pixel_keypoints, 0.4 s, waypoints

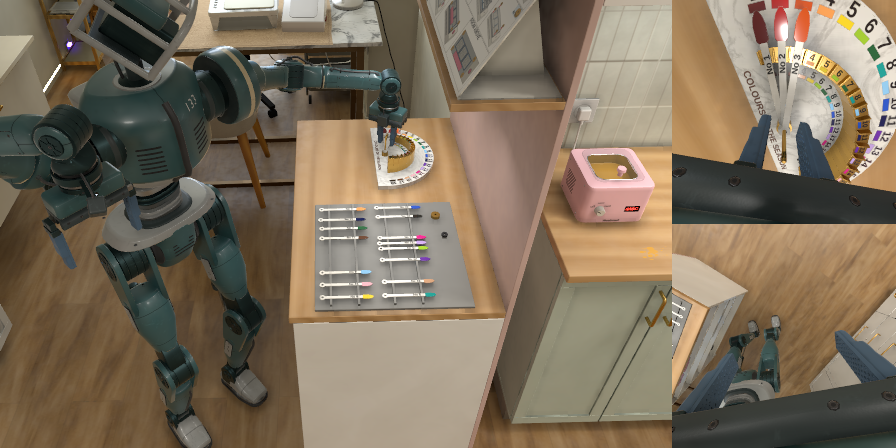R -376 26 986, 1 73 68, -68 50 -53, 110. L 161 -268 1949, 1 73 68, 89 31 -34, 30. Base. Camera 1191, -1 -73 -68

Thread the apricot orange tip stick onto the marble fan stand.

R247437500 L528354442532411441522399449 B500500500
